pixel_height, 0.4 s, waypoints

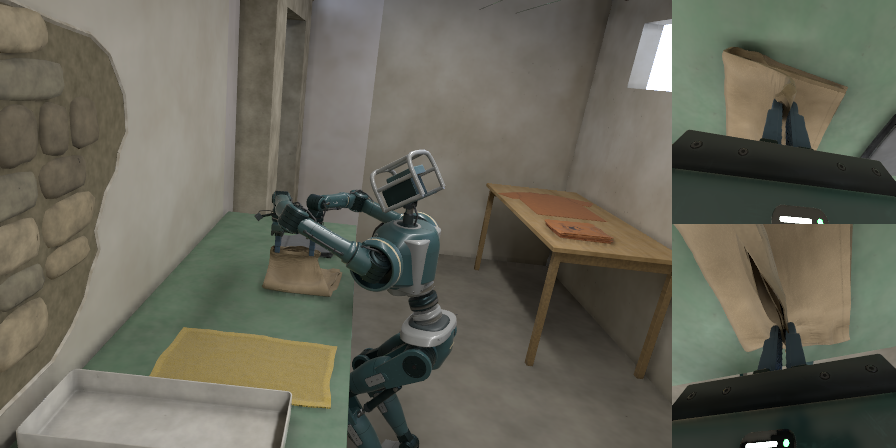R -25 731 1839, 0 100 0, 7 0 100, 7. L -163 730 1839, 0 100 -1, 5 1 100, 7. Base. Camera 866, 3 31 95, 100 -10 0

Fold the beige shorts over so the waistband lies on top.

R311251135500500500498 L277248135502500500501 B509482500
